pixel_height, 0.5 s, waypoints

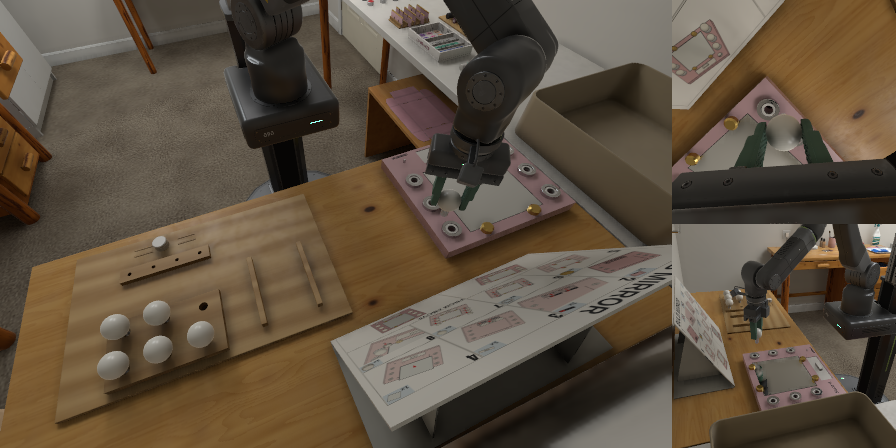R 189 435 366, -1 100 0, -97 -1 26, 38. Base. Camera 553, -2 81 59, 100 3 0

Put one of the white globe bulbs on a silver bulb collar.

R515178117500421499494 B500500500
